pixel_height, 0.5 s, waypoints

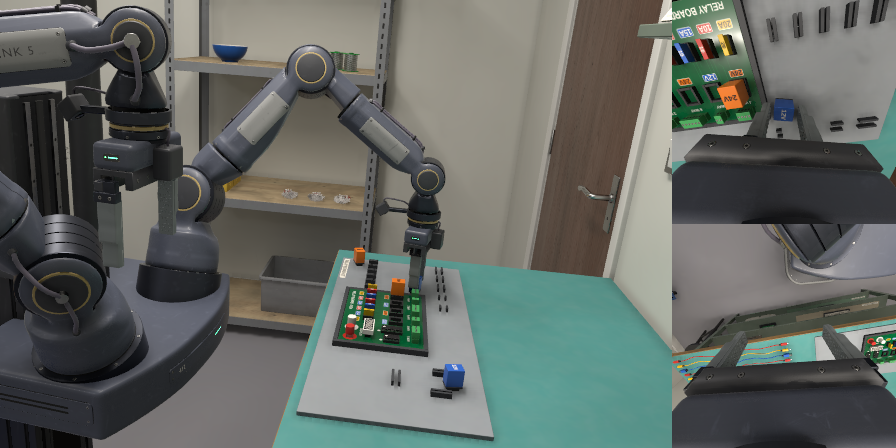R -210 244 664, 0 100 0, 22 0 98, 110. L 205 483 1181, 0 100 0, 35 0 94, 38. Base. Camera 526, 2 30 95, 100 -7 0

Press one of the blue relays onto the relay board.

R142238282500500500500 L415277043500500500462 B500500500
